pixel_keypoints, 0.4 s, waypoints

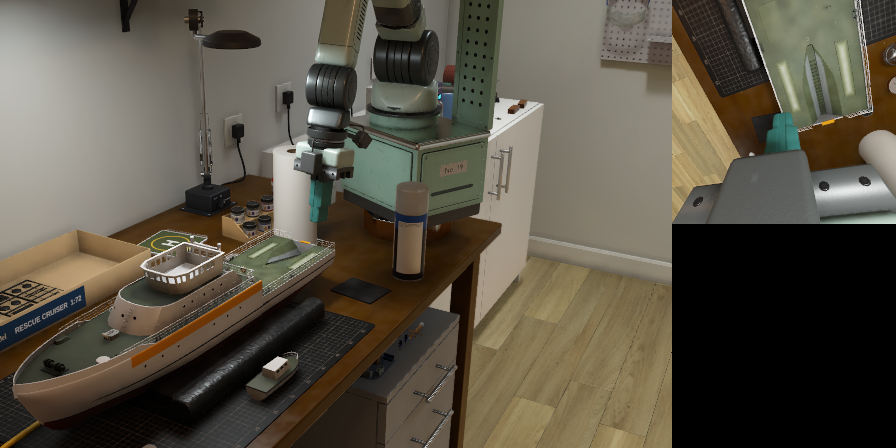R -30 -16 1370, -10 96 25, -79 -23 57, 0. Camera 641, 2 -93 -36

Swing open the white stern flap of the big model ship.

R466405554463504548452500548
